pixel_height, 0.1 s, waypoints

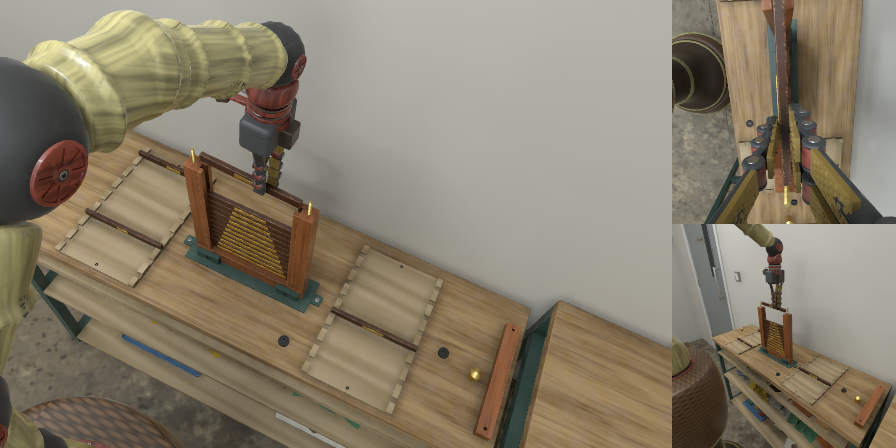R -37 758 581, -4 100 1, 42 1 91, 10. Base. Camera 1103, 10 83 55, 99 -12 0

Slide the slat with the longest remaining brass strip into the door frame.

R262182340500500500490 B500500500
